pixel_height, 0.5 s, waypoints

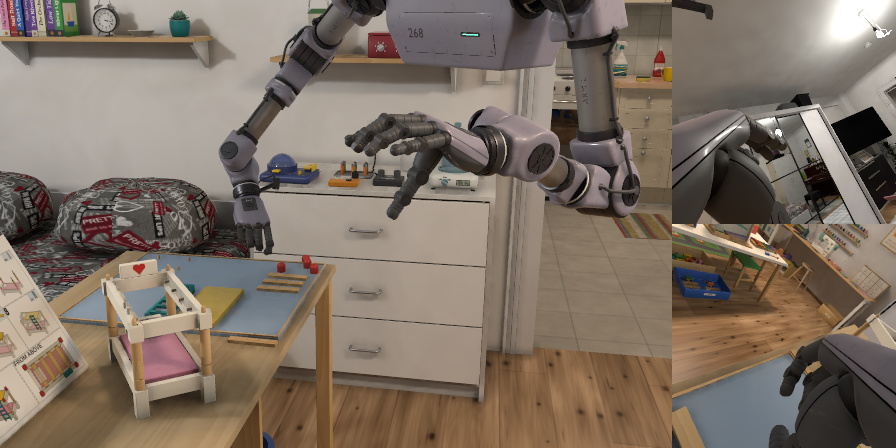R -177 562 1654, 4 100 -4, 29 -5 -96, 16, tips 16 25 109, 23 68 109, 5 44 74, -11 40 66, -27 37 59. L 50 202 884, -77 54 -33, 41 82 39, 96, tips 15 12 123, 26 -105 124, 5 -106 125, -16 -106 122, -40 -102 103. Base. Camera 679, 0 28 96, 100 0 0

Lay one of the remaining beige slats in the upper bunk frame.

R276278042506568503501t500500500i500501500m500500500r500500500l500500500 L377176478 B500500500
